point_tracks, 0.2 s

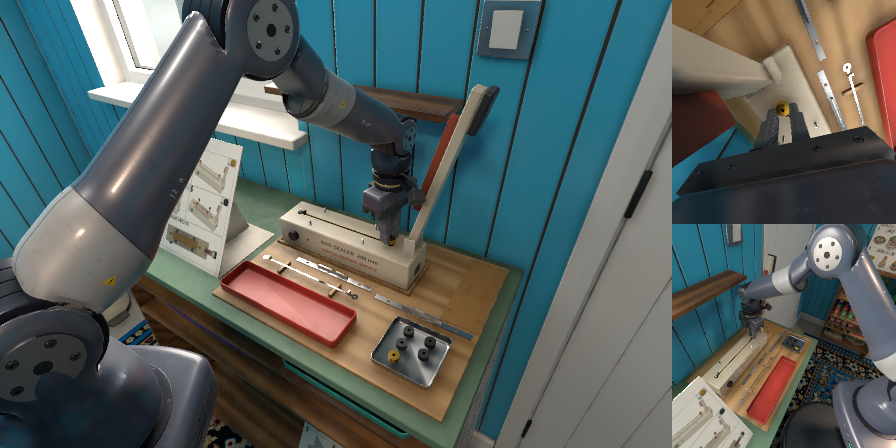R 112 21 803, 6 81 59, -73 43 -52, 18. Base. Camera 600, -6 -81 -59
0: (389.6, 183.5, 0.732)
1: (394.2, 229.2, 0.813)
2: (382.1, 237.3, 0.793)
base: (0.000, 0.000, 0.000)

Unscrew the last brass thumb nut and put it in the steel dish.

0: (388.8, 184.0, 0.730)
1: (389.3, 228.8, 0.814)
2: (385.8, 239.1, 0.787)
